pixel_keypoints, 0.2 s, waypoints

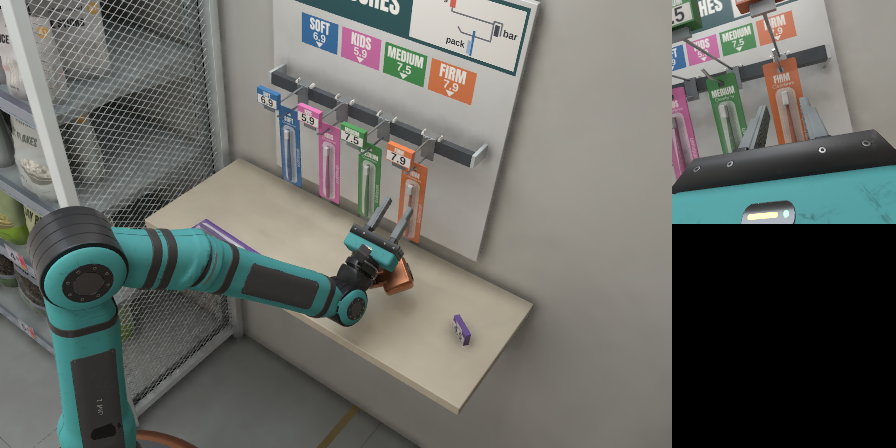R 126 -32 1387, 52 -84 18, 81 41 -43, 42. Camera 1111, 4 -76 -65

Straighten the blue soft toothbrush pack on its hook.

R508553467526471478552489479
